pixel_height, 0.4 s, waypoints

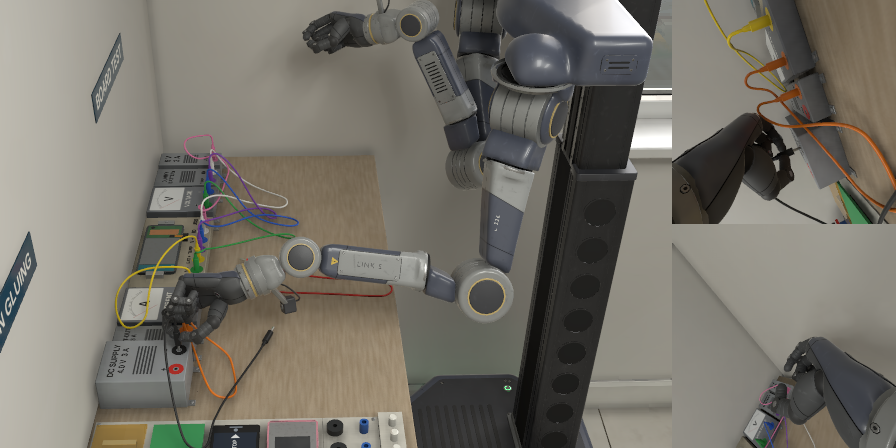R -58 668 1662, -88 42 -22, -24 0 97, 10, tips 18 29 107, 18 65 108, 7 43 74, -10 40 66, -21 39 59. L -247 914 1058, -50 35 -79, 84 -2 -54, 0, tips 18 -36 106, 19 -56 108, 6 -45 63, -10 -43 56, -22 -42 50. Base. Camera 999, 0 55 84, 100 -1 0

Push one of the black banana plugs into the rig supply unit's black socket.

R303043332t500500500i500500500m500500500l500500499 L173339083500500500501t501489494i502512493m500500500r500500500l500500500 B500500500
